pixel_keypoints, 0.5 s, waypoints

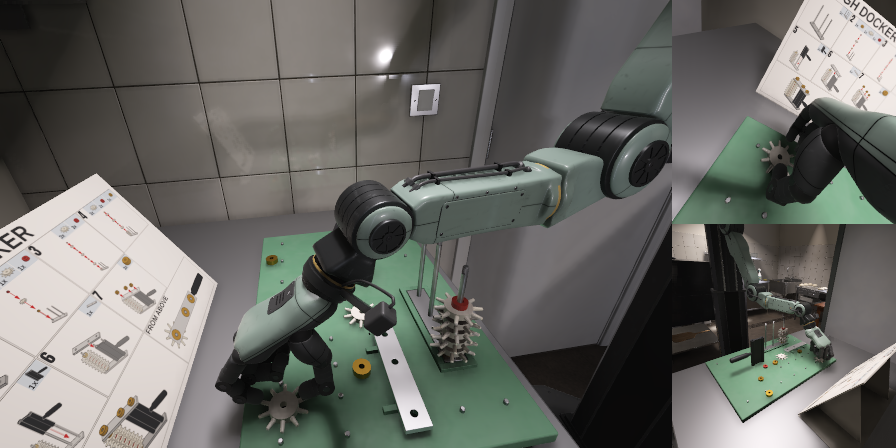R -69 224 405, 5 93 36, -100 8 -5, 26, tips 22 25 129, 22 87 131, 8 53 89, -13 48 79. Base. Camera 422, -4 -89 -46

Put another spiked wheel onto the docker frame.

R435654514463762513431768513t500503500i500497499m500499499r500500499 B500500500
